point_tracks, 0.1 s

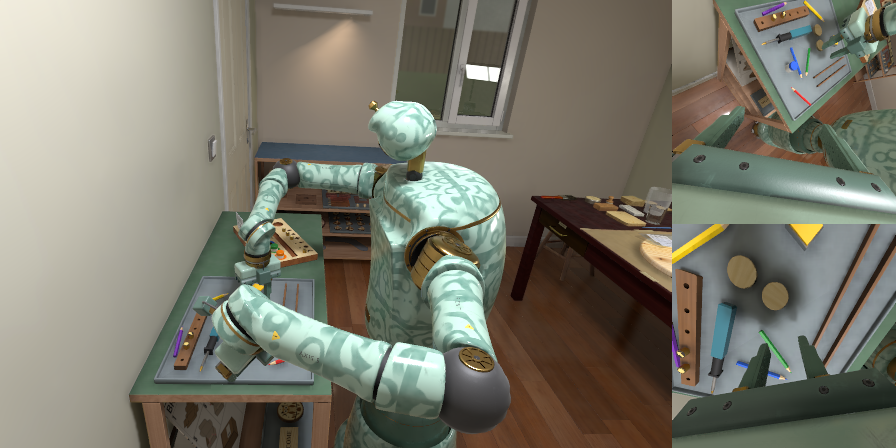R -211 208 1100, -7 91 42, 83 -19 53, 40. L -146 226 727, -13 47 87, 65 -63 43, 105. Base. Camera 735, 6 -91 -41
0: (256.8, 261.0, 1.050)
1: (247.2, 302.4, 1.084)
2: (267.4, 296.1, 1.116)
10: (250.4, 333.2, 0.622)
11: (278.6, 323.2, 0.754)
12: (227.6, 376.4, 0.699)
base: (0.000, 0.000, 0.000)

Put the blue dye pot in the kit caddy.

0: (252.3, 271.1, 1.001)
1: (241.9, 314.0, 1.035)
2: (263.5, 307.6, 1.066)
10: (250.5, 333.1, 0.622)
11: (278.7, 323.0, 0.754)
12: (227.7, 376.1, 0.700)
